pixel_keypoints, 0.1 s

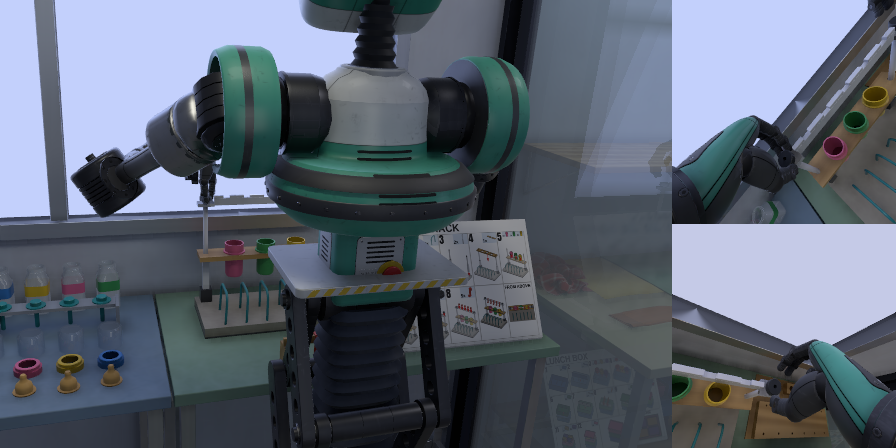R -29 -103 1649, -6 95 31, -1 -31 95, 38, tips 14 20 124, 24 73 126, 7 73 125, -9 40 66, -21 39 60. L -313 -65 1557, -6 95 31, 0 31 -95, 19, tips 19 -30 124, 23 -64 126, 6 -64 125, -10 -42 56, -22 -42 51. Base. Camera 724, 6 -95 -31

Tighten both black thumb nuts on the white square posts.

R490369500488444498488433502t500500500i500500500m500501500r500500500l500500500 L371385500369461504371456495t496483494i499511497m500508496r500498499l501501500 B500500500
